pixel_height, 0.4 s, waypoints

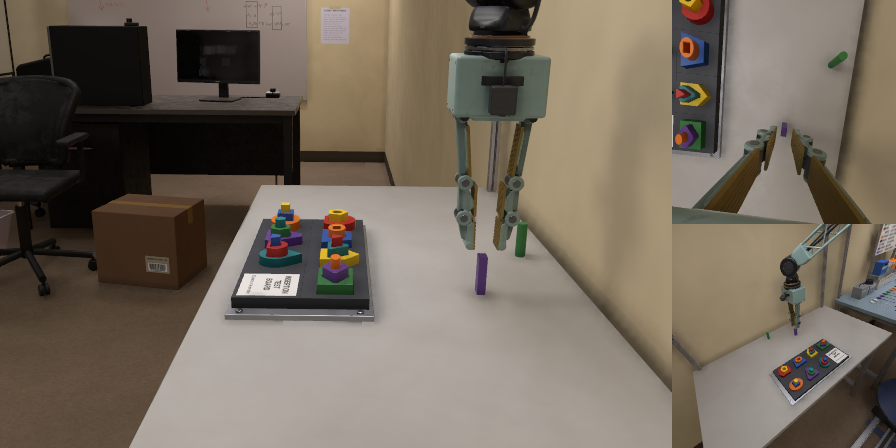R 212 283 906, 0 100 0, 100 0 -4, 30. Base. Camera 378, 0 29 96, 100 -1 0

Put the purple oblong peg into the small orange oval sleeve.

R483246072500501500500 B500500500
